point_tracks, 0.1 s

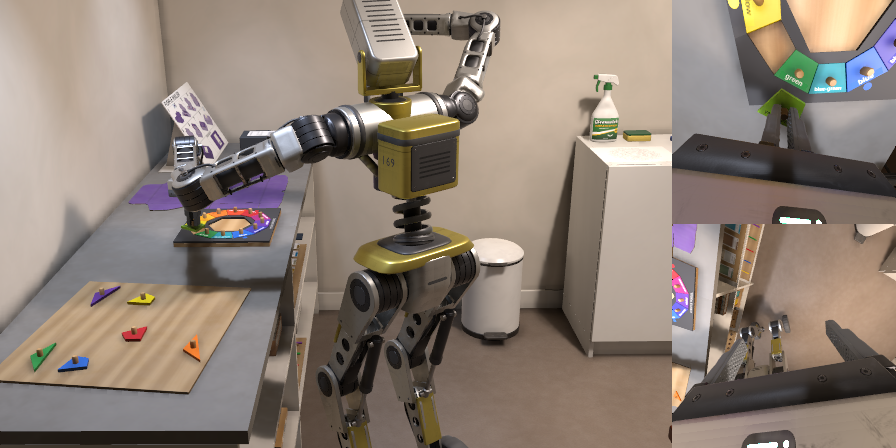R 141 -379 2264, 3 94 35, 83 -22 51, 110. L -394 -9 2112, 4 94 34, 95 8 -31, 11. Base. Camera 794, -3 -94 -35
0: (382.3, 54.1, 2.222)
1: (364.8, 98.1, 2.231)
2: (399.8, 92.3, 2.298)
10: (188.1, 178.2, 2.070)
11: (197.5, 220.3, 2.107)
12: (187.7, 219.4, 2.116)
base: (0.000, 0.000, 0.000)

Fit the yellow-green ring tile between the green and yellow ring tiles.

0: (382.3, 54.2, 2.223)
1: (364.9, 98.1, 2.231)
2: (399.9, 92.4, 2.298)
10: (189.9, 173.7, 2.112)
11: (196.6, 215.1, 2.149)
12: (191.3, 213.9, 2.159)
